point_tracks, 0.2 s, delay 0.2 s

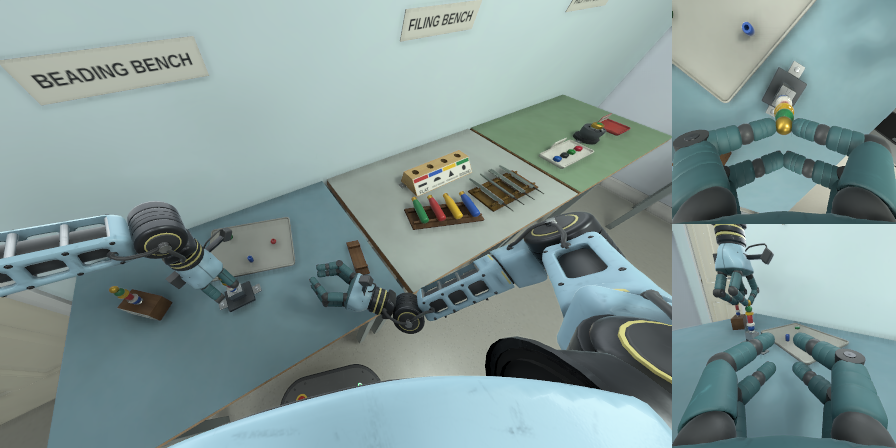R -42 133 553, -93 -30 22, 37 -73 57, 18, tips 19 -17 132, 19 17 131, -19 17 131, -19 -17 131. L -274 143 520, 0 61 79, 85 42 -32, 11, tips 19 13 109, 19 -14 108, -19 -6 108, -19 6 108. Base. Camera 617, 0 -61 -79
0: (364.5, 294.9, 0.526)
1: (314.6, 283.9, 0.542)
2: (321.1, 270.4, 0.564)
3: (0.019, -0.017, 0.132)
4: (0.019, 0.017, 0.131)
5: (-0.019, 0.017, 0.131)
6: (-0.019, -0.017, 0.131)
10: (190.9, 259.9, 0.425)
11: (221.7, 288.2, 0.515)
12: (212.7, 281.3, 0.525)
13: (0.019, 0.013, 0.109)
14: (0.019, -0.014, 0.108)
15: (-0.019, -0.006, 0.108)
16: (-0.019, 0.006, 0.108)
base: (0.000, 0.000, 0.000)

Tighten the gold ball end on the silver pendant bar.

0: (364.6, 294.9, 0.526)
1: (314.7, 284.1, 0.542)
2: (321.2, 270.3, 0.564)
3: (0.019, -0.018, 0.132)
10: (189.6, 252.2, 0.435)
11: (213.9, 281.9, 0.524)
12: (217.3, 274.0, 0.536)
13: (0.019, 0.012, 0.107)
14: (0.019, -0.010, 0.106)
15: (-0.019, -0.003, 0.106)
16: (-0.019, 0.002, 0.106)
